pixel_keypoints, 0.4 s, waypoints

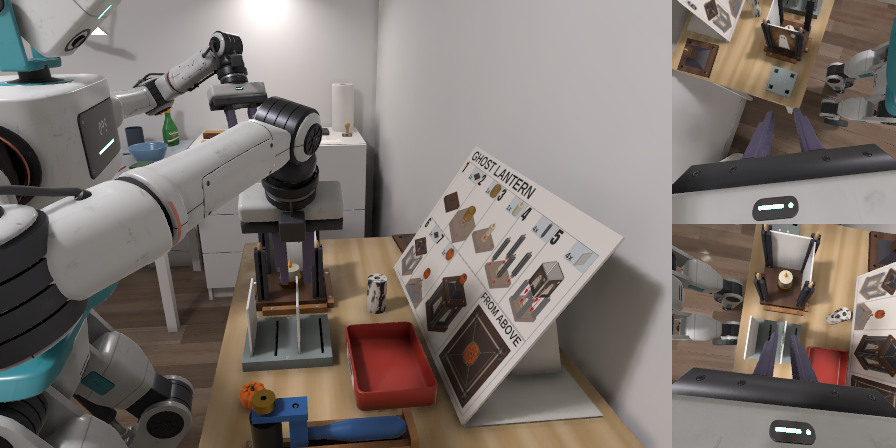R -61 75 671, -3 69 72, 100 -4 8, 22. L -200 -162 1042, 22 97 4, -85 21 -47, 36. Camera 469, 0 -92 -40

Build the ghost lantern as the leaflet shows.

R458536532447611528474609528 L403322500
